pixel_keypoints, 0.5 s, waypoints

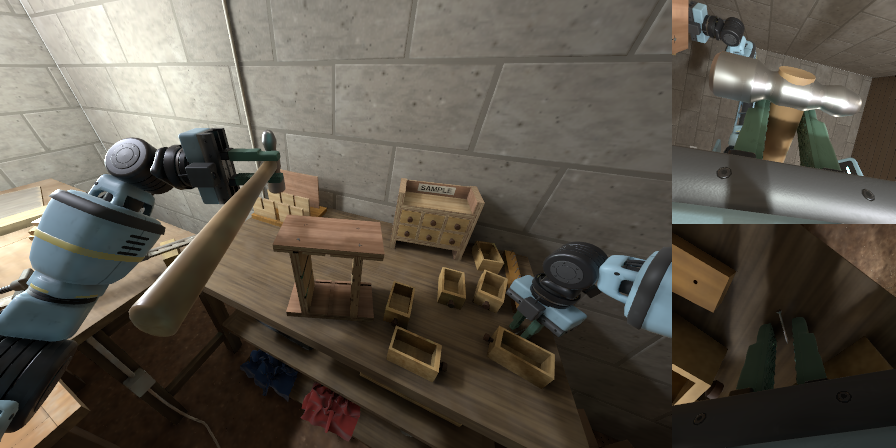R 432 246 522, 0 83 56, 33 53 -78, 16. L -100 -91 358, 100 0 -2, -1 -83 -55, 25. Base. Head -4 35. Camera 1331, 0 -82 -57

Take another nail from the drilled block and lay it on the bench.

R719591460 L357388575413389511416408473 B500500500 E501500
